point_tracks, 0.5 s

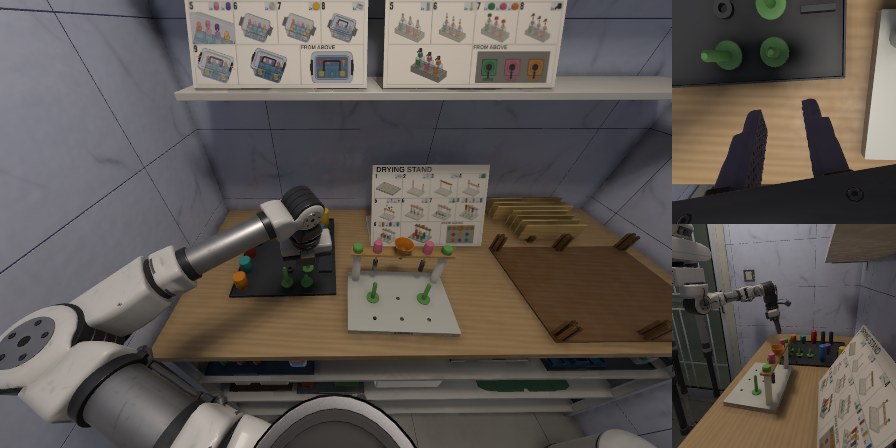R -73 106 605, -5 61 79, 98 -11 15, 29. Base. Camera 634, 0 -76 -65
0: (304.7, 238.0, 0.510)
1: (297.8, 264.8, 0.601)
2: (316.3, 262.2, 0.608)
base: (0.000, 0.000, 0.000)

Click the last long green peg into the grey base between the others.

0: (279.0, 236.8, 0.563)
1: (274.9, 261.6, 0.653)
2: (291.9, 257.3, 0.666)
